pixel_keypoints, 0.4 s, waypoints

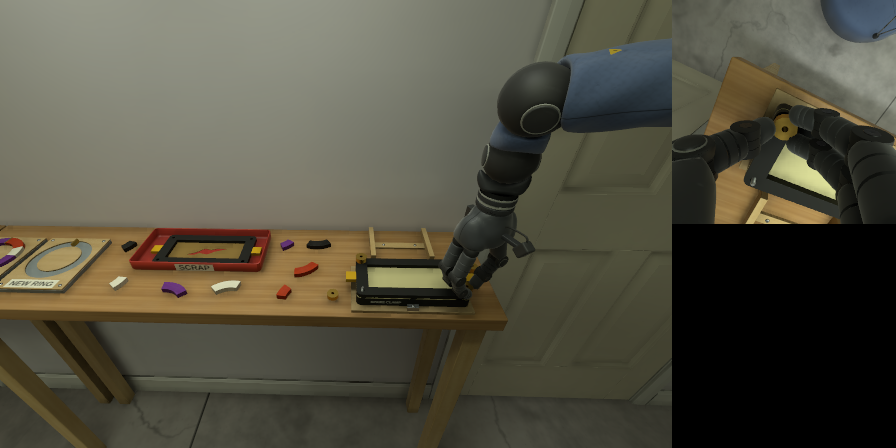R 260 116 639, 0 82 58, -93 20 -30, 11, tips 0 -20 176, 15 14 177, -15 13 178. Base. Head 2 35. Camera 1413, 0 -82 -58

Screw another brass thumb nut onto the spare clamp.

R647514499636588486626585511t500513495i500491496m500489496 B500500500 E500500
